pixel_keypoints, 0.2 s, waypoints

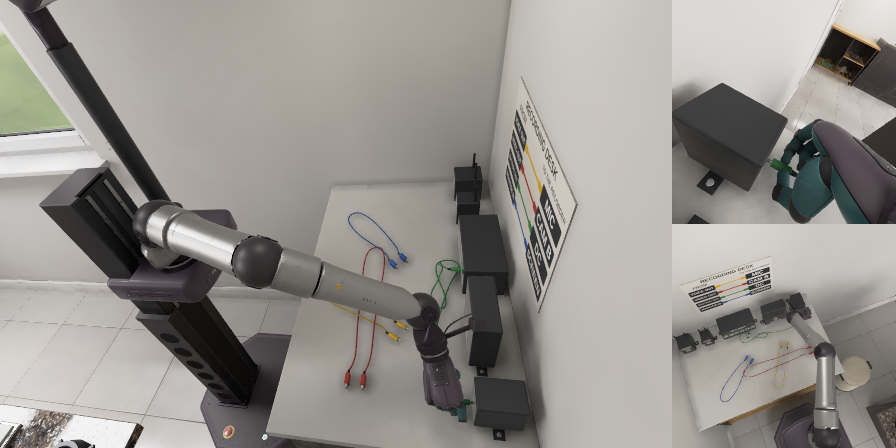R 275 396 808, 45 67 59, -9 69 -72, 0, tips 17 35 106, 19 55 109, 7 45 63, -10 43 55, -22 42 50. Base. Camera 911, -18 -71 -68

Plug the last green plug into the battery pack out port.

R609732501623761498624770504t503516491i504482487m500500499r500500500l501499501 B500500500
